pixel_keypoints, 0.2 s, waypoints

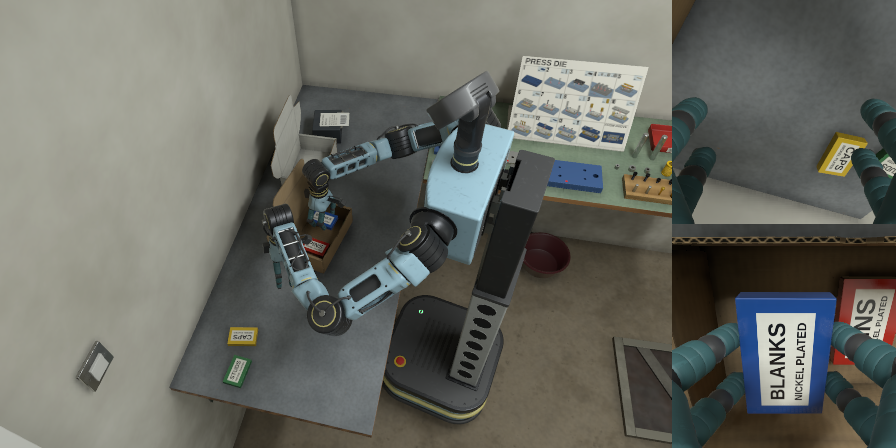R -43 -21 1761, 8 60 80, -41 75 -52, 49, tips 19 -31 131, 19 34 131, -19 33 131, -19 -32 131. L -161 133 1564, -4 68 74, 25 72 -65, 95, tips 19 55 131, 19 -55 131, -19 -55 131, -19 56 131. Base. Camera 1462, -6 -61 -79

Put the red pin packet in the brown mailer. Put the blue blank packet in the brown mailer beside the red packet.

R484468521491492517484510522t500513497i500480496m500481496r500518496 L436545486445609482429564485t500501500i500499500m500499500r500501500 B500500500
